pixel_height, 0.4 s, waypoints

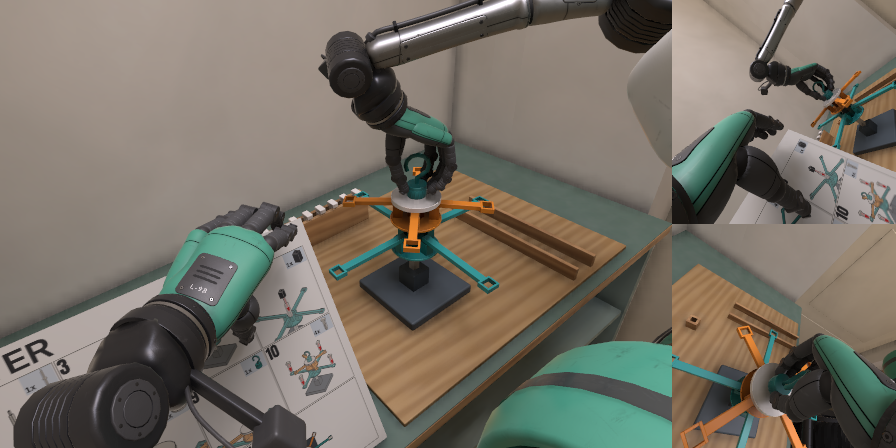R 90 334 571, 0 100 -1, 91 1 41, 22, tips 15 27 124, 22 63 126, 4 66 125, -12 58 122, -28 60 109. L -100 299 334, 1 74 67, -38 62 -68, 96, tips 15 12 123, 21 -106 124, 4 -106 125, -13 -107 122, -28 -104 102. Base. Camera 565, -5 57 82, 100 9 0

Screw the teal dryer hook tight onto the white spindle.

R415181231500517499485t504517495i499488496m500495498r500500500l500500500 L266279266 B500500500
